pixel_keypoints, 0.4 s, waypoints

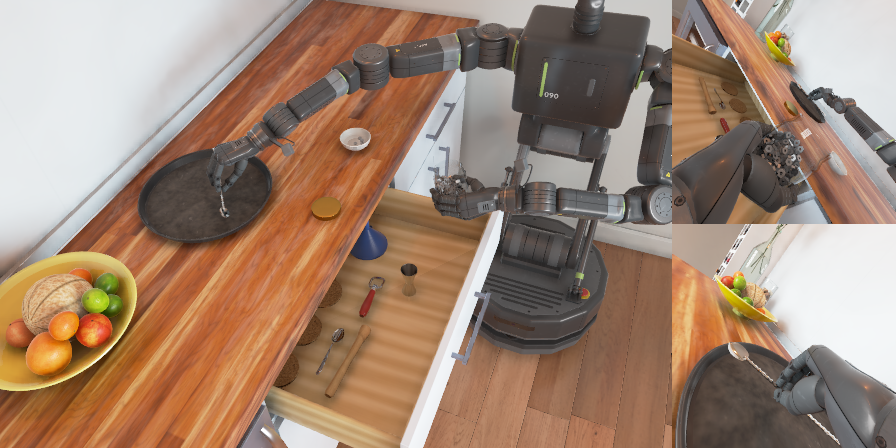R -287 -94 1467, -38 80 46, -80 -3 -60, 0, tips 16 41 124, 19 55 125, 4 53 124, -12 49 122, -28 51 110. L 270 -95 1427, -53 -44 72, 80 -55 25, 51, tips 14 -16 123, 21 -86 124, 4 -78 127, -13 -83 121, -30 -87 110. Camera 1254, -9 -69 -71

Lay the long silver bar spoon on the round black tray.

R401387507390448507383447507t501518493i500488495m500496498r501498499l500500500 L637480513611433504595448503t506450482i499525498m501523493r501506500l503500500
